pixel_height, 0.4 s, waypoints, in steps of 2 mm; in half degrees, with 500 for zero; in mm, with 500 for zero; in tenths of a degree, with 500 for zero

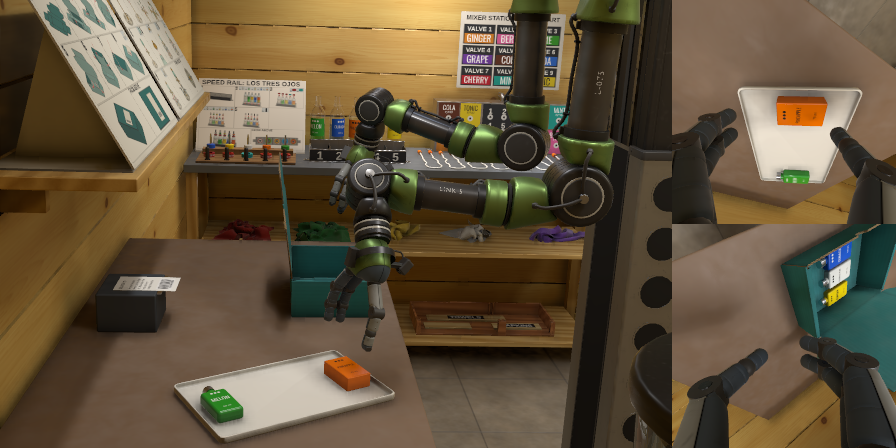R 25 476 1905, -37 84 -40, -17 -48 -86, 35, tips 0 -27 146, 12 25 147, -12 25 147. L 41 536 1314, -23 97 -8, 43 3 -90, 103, tips 0 61 146, 12 -59 147, -12 -59 147. Base. Camera 1422, 1 27 96, 100 -3 0

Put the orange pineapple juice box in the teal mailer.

R339203473t500500499i500499500m500501500 L348338440498489496501t500500500i500500500m500500500 B500500500
